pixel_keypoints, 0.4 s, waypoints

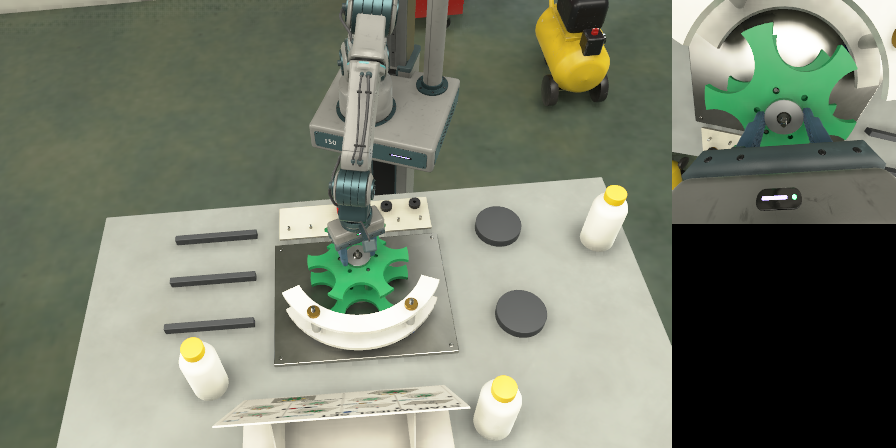R 48 67 1396, 6 61 79, -92 34 -19, 54. Base. Camera 1259, -7 -61 -79

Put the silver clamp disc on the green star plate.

R519494500538534501503554499 B500500500
